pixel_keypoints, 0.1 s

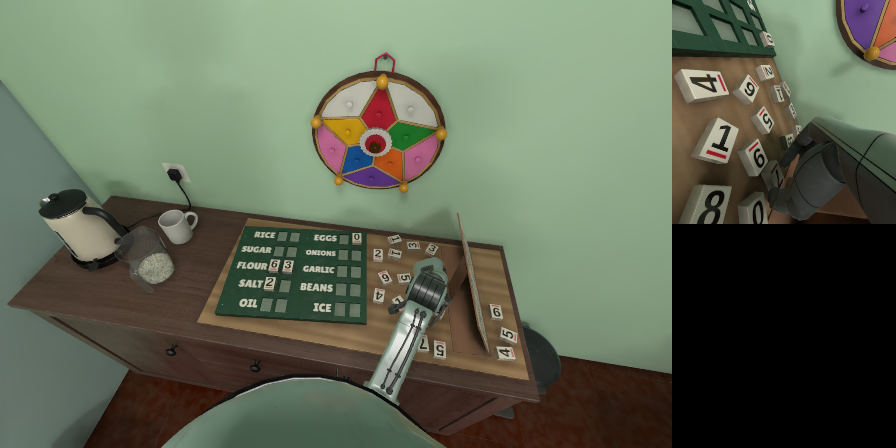R 289 193 883, 50 57 66, -1 -75 66, 21, tips 20 28 148, 20 83 150, 8 52 89, -13 49 80. Base. Head -16 49. Camera 832, 0 -66 -75

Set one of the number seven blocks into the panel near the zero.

R583570507599610503595587509t500498500i500502500m500500501r500500501 B500500500
